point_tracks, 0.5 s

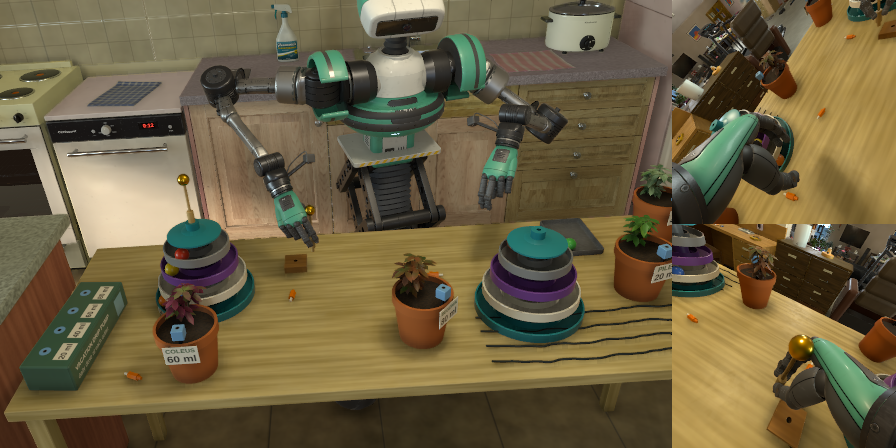R -63 38 1537, 40 76 52, 18 49 -85, 8, tips 16 34 124, 24 56 125, 6 59 125, -10 41 57, -21 40 52. L 395 -63 1512, 4 86 51, 49 -47 74, 46, tips 15 -16 124, 24 -76 125, 7 -77 126, -10 -40 66, -21 -39 60. Base. Camera 918, -5 -86 -51
0: (290.7, 201.9, 1.475)
1: (310.0, 234.8, 1.549)
2: (311.6, 240.3, 1.525)
3: (0.016, 0.034, 0.124)
4: (0.024, 0.056, 0.125)
5: (0.006, 0.059, 0.125)
6: (-0.010, 0.041, 0.057)
7: (-0.021, 0.040, 0.052)
10: (493.2, 155.5, 1.451)
11: (492.6, 192.8, 1.536)
12: (485.0, 204.0, 1.488)
13: (0.015, -0.016, 0.124)
14: (0.024, -0.076, 0.125)
15: (0.007, -0.077, 0.126)
16: (-0.010, -0.040, 0.066)
17: (-0.021, -0.039, 0.060)
base: (0.000, 0.000, 0.000)

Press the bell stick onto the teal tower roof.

0: (334.0, 192.3, 1.403)
1: (351.9, 227.3, 1.477)
2: (354.3, 231.1, 1.460)
3: (0.016, 0.045, 0.121)
4: (0.023, 0.052, 0.123)
5: (0.006, 0.053, 0.122)
6: (-0.010, 0.042, 0.056)
7: (-0.021, 0.041, 0.051)
10: (493.3, 155.4, 1.450)
11: (492.6, 192.7, 1.536)
12: (485.0, 204.0, 1.488)
17: (-0.021, -0.039, 0.059)
